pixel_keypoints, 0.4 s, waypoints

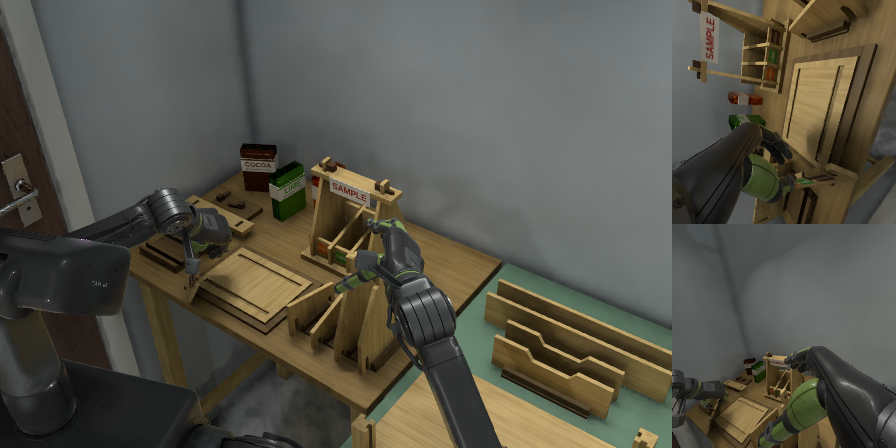R 34 49 1134, -59 11 80, 44 -79 43, 96, tips 15 -12 123, 21 106 124, 4 106 125, -13 107 122, -28 104 102. L -267 58 1501, -36 44 82, -86 18 -48, 20, tips 15 -29 124, 24 -64 125, 6 -64 125, -10 -40 66, -22 -39 59. Base. Camera 1027, -4 -80 -60

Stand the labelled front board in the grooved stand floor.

R573536500504593500537501500 L389500519356535512374544510t500500499i501500500m500500500r500500500l500500500
